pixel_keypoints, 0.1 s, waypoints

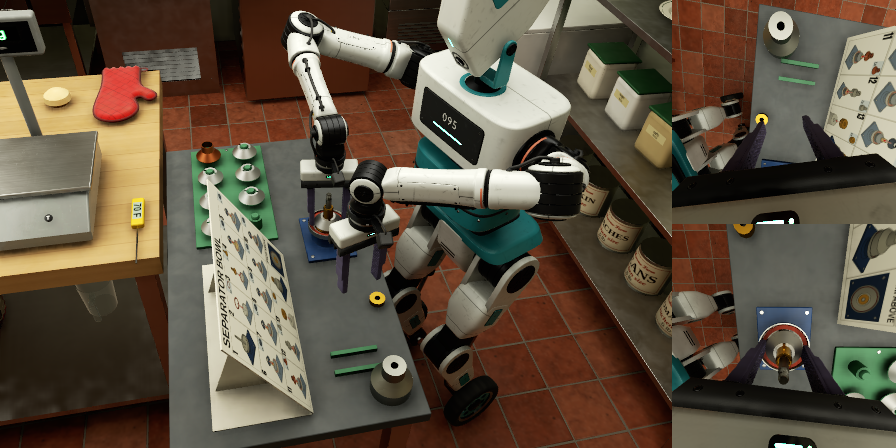R -19 -13 1439, -3 71 70, -100 2 -7, 66. L 48 112 1216, -4 71 70, -88 31 -37, 68. Base. Camera 1953, 4 -71 -70

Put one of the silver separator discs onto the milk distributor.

R492433500513489500469491499 L526519500504591500541569500 B499500500
